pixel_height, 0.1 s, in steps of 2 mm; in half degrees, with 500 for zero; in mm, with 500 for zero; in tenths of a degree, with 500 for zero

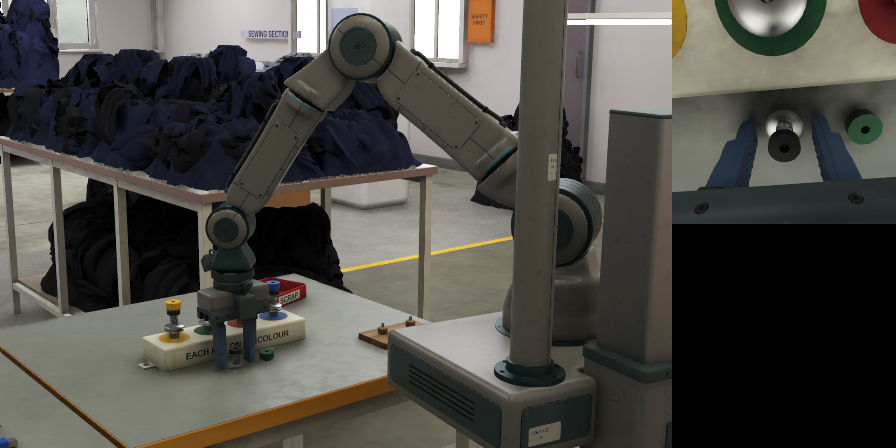R -165 537 1487, 1 100 1, 79 -1 61, 42. Base. Camera 1373, 0 21 98, 100 0 0

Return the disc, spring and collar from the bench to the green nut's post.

R234358417500500500500 B500500500
